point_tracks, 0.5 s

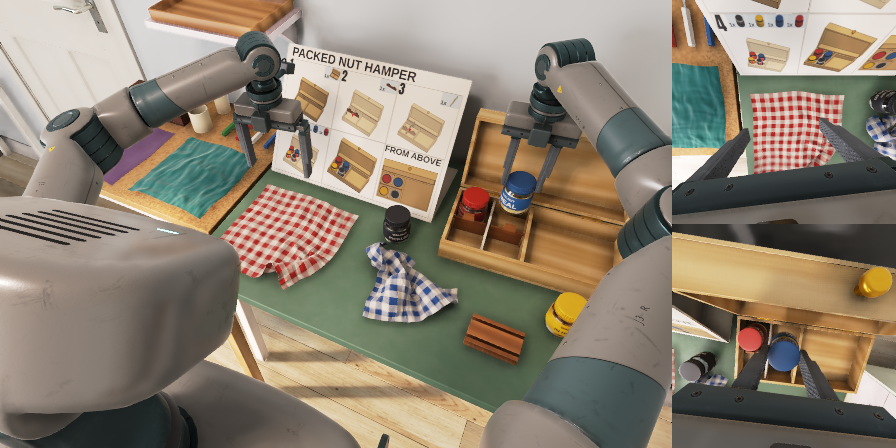R 384 -89 901, 5 66 75, 91 27 -31, 55. L -128 -132 985, 5 66 75, 94 22 -26, 128. Base. Camera 1569, -5 -66 -75
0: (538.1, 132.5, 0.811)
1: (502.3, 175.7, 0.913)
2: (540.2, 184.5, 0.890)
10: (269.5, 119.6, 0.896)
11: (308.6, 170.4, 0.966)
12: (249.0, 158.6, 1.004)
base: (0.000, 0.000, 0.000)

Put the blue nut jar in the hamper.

0: (529.0, 158.7, 0.859)
1: (498.4, 197.6, 0.959)
2: (529.4, 205.3, 0.939)
10: (269.5, 119.7, 0.896)
11: (308.6, 170.4, 0.966)
12: (249.0, 158.6, 1.004)
